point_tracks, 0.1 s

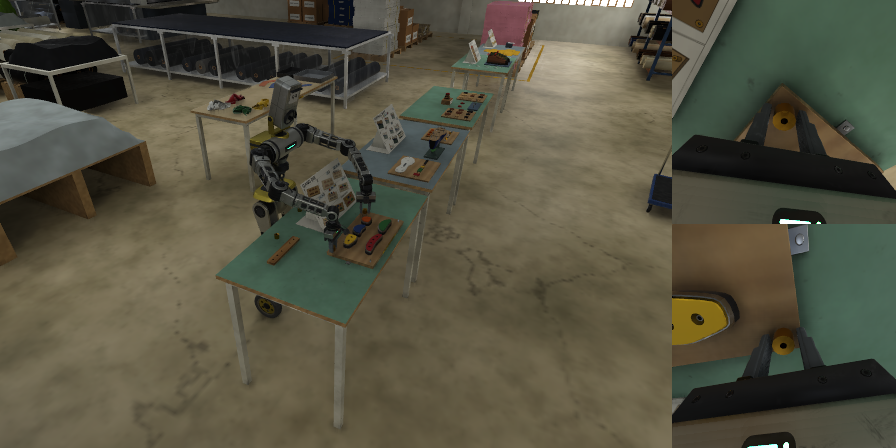R -15 123 2151, 1 84 54, -40 49 -77, 35. L 172 -77 2469, -1 83 56, 100 0 2, 35. Base. Camera 1313, 1 -84 -54
0: (331.9, 227.4, 2.087)
1: (334.3, 243.9, 2.173)
2: (329.9, 249.7, 2.130)
10: (365.0, 192.5, 2.402)
11: (368.6, 210.0, 2.470)
12: (359.3, 210.0, 2.469)
base: (0.000, 0.000, 0.000)

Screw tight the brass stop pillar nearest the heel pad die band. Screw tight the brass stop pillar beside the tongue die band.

0: (332.1, 227.4, 2.086)
1: (332.9, 245.7, 2.159)
2: (331.4, 247.9, 2.143)
10: (365.0, 192.4, 2.402)
11: (365.6, 210.0, 2.470)
12: (362.2, 210.0, 2.469)
